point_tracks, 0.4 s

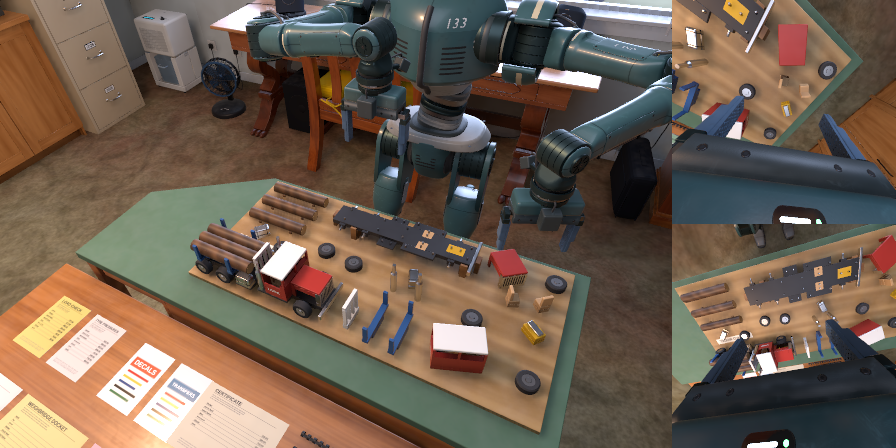R 80 -171 915, 6 72 69, 87 30 -39, 110. L 377 37 850, 7 72 69, 99 2 -12, 106. Base. Camera 845, -6 -72 -69
0: (373.8, 86.1, 0.832)
1: (346.0, 133.2, 0.941)
2: (403.0, 147.6, 0.890)
10: (547.7, 194.8, 0.767)
11: (565.8, 243.3, 0.843)
12: (497.3, 241.6, 0.858)
base: (0.000, 0.000, 0.000)

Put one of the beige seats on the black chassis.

0: (339.4, 93.5, 0.896)
1: (317.2, 136.8, 1.005)
2: (368.9, 150.4, 0.954)
10: (536.3, 225.6, 0.820)
11: (539.4, 268.2, 0.899)
12: (504.7, 267.0, 0.908)
